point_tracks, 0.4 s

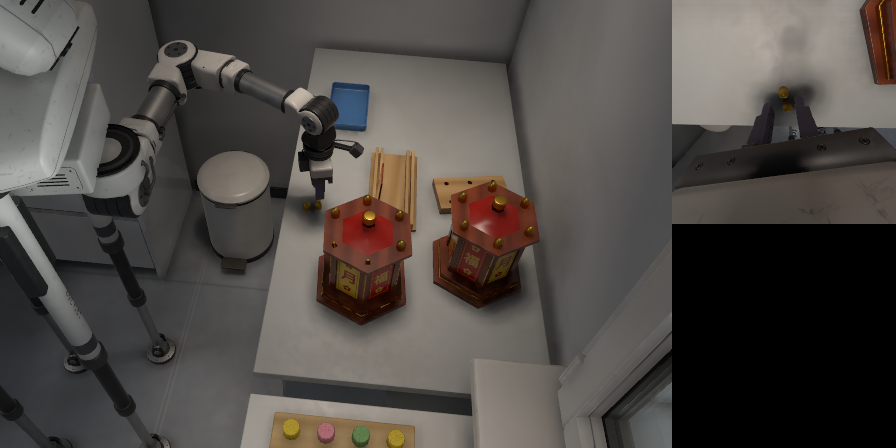R -41 -83 1391, -2 63 78, 16 77 -62, 30. Base. Camera 1102, 3 -63 -78
0: (317.8, 150.8, 1.298)
1: (316.1, 180.1, 1.407)
2: (319.2, 195.4, 1.376)
base: (0.000, 0.000, 0.000)

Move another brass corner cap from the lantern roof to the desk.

0: (326.2, 127.6, 1.210)
1: (324.7, 160.6, 1.319)
2: (326.4, 176.7, 1.287)
